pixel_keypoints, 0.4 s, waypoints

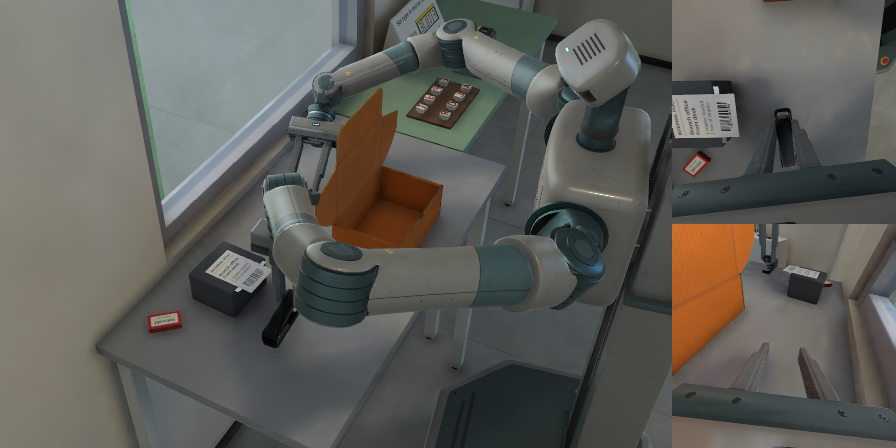R -79 -89 1909, -22 93 -30, -97 -17 19, 50. L -90 143 1575, -1 75 66, 92 27 -29, 26. Base. Camera 1236, 0 -75 -66

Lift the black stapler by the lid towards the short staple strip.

R478374500480446500452439500 L446454523453526525444522520 B500500500
